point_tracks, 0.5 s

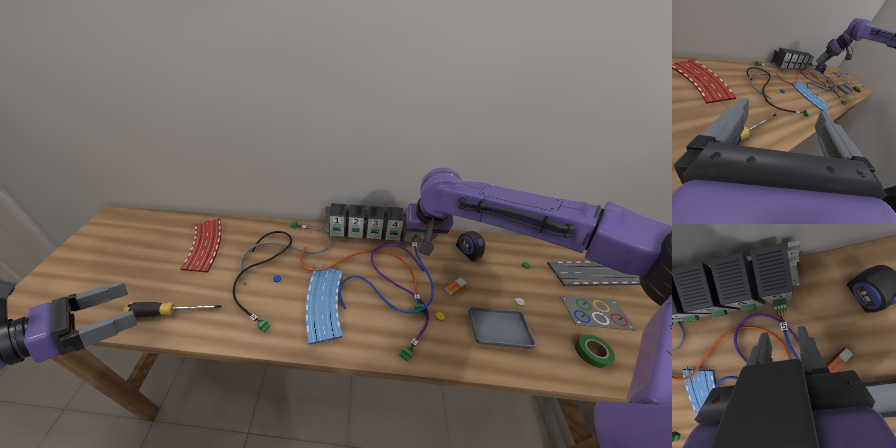R 211 30 741, 4 44 90, 99 7 -8, 40. L -397 150 543, 76 -24 60, 64 35 -68, 94. Base. Camera 1415, 0 -74 -67
0: (429.6, 212.9, 0.633)
1: (406.1, 234.1, 0.743)
2: (429.9, 235.7, 0.738)
10: (32.5, 333.3, 0.471)
11: (126.5, 321.1, 0.504)
12: (117.7, 288.1, 0.581)
base: (0.000, 0.000, 0.000)

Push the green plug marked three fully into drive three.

0: (435.7, 213.7, 0.623)
1: (406.7, 237.0, 0.727)
2: (429.3, 234.2, 0.734)
10: (32.5, 333.3, 0.471)
11: (126.5, 321.1, 0.504)
12: (117.7, 288.0, 0.581)
base: (0.000, 0.000, 0.001)
